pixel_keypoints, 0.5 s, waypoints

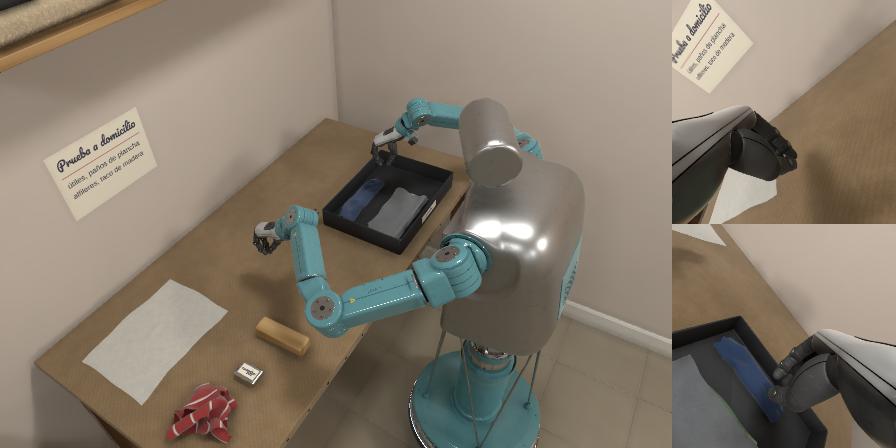R 164 -209 1697, 6 73 68, -95 -17 27, 11, tips 15 34 124, 21 60 126, 4 60 125. L -201 75 1490, -11 68 72, 91 36 -20, 0, tips 15 -42 124, 21 -52 125, 4 -50 125. Base. Camera 2006, -6 -73 -68

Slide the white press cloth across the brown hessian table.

R547361500553407499542405500t500500500i500500500m500500500 L432495500t501497500i500502499m500500500 B556622500
